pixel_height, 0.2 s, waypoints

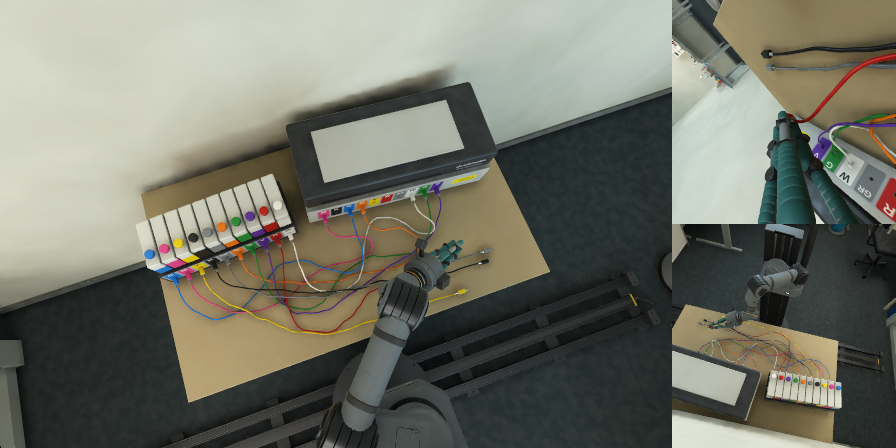R 360 1207 268, 71 43 55, -34 90 -27, 15. Base. Camera 1303, -1 96 27, 100 1 0

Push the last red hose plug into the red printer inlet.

R445241096500482500485 B500500500
